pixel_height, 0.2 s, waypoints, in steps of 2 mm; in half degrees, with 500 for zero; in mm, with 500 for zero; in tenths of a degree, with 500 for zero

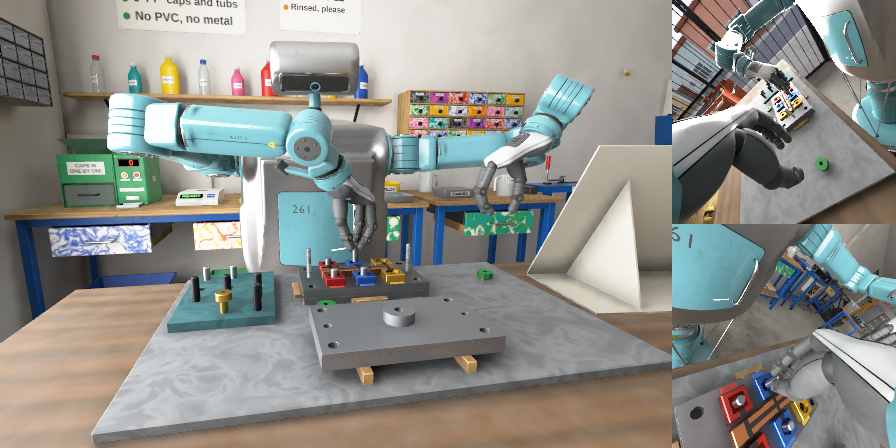R 34 167 659, 2 100 5, 76 -5 64, 2, tips 15 38 124, 24 55 126, 6 55 124. L 307 101 671, 0 100 0, 96 0 26, 41, tips 15 -18 124, 23 -74 126, 7 -74 125. Base. Camera 1136, 0 19 98, 100 0 0

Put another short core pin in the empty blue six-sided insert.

R353245481500500500498t502509497i498493497m500497498 L499206517t499501500i500500500m500500500 B500500500
